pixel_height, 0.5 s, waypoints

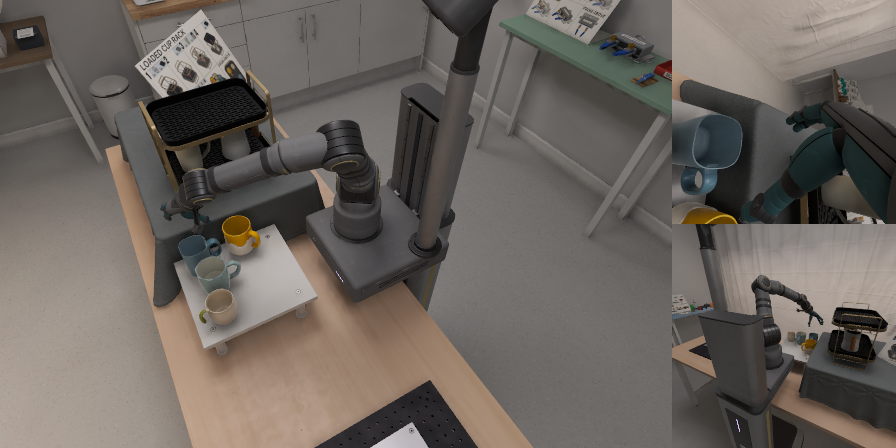R -383 798 744, 9 93 35, -98 2 20, 81, tips 13 -15 100, 18 94 102, 3 95 103. Base. Camera 1095, -1 74 67, 100 1 0

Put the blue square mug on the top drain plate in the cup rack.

R185231267498510503500t499500500m500500500 B500500500
